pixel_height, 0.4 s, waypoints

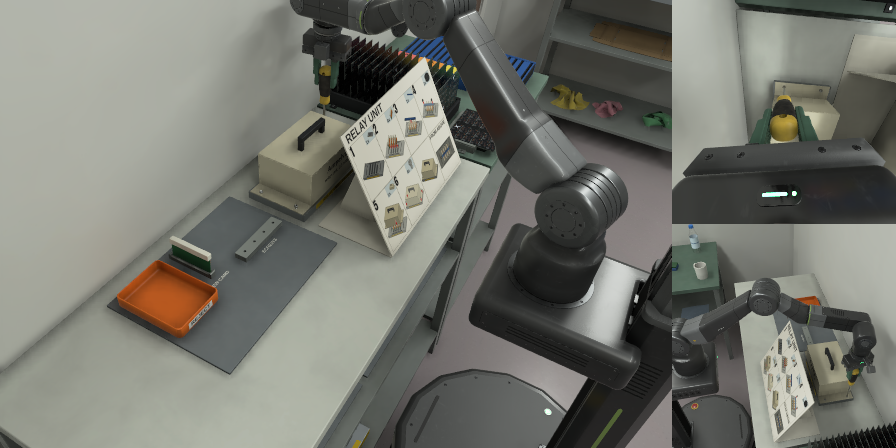R 12 740 1337, 0 100 0, 94 -1 -35, 31. Base. Camera 934, 4 68 74, 100 -5 0

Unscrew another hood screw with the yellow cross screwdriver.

R324081192499400501491 B500500500
